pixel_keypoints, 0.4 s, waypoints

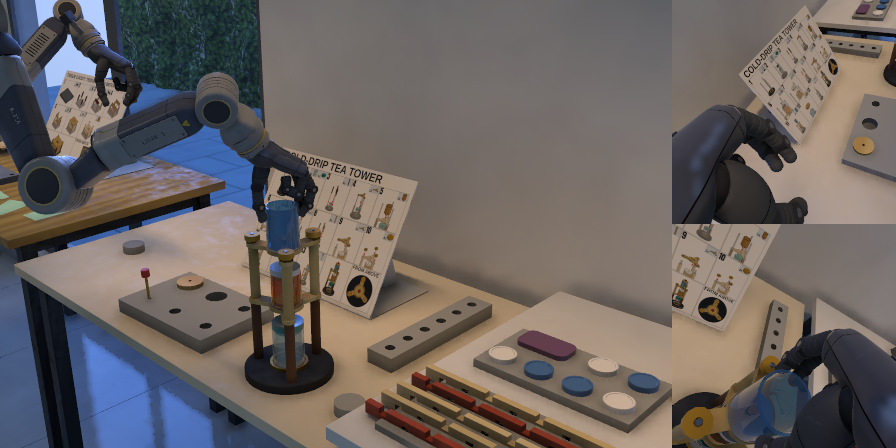R -93 -22 1392, 0 93 36, 85 -19 49, 55, tips 15 12 124, 24 83 126, 6 82 125, -10 43 56, -22 42 51. L -506 -285 1881, 3 100 -8, -100 3 -2, 32, tips 15 -24 124, 24 -70 125, 6 -70 125, -10 -40 66, -21 -39 60. Base. Camera 772, -2 -94 -35

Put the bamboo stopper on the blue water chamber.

R443378500419487496470471504t500488500i500511500m501512500r500498506l501498505 L281239500268315500293314500i500499500m500501500r500500499l500500500 B500500500
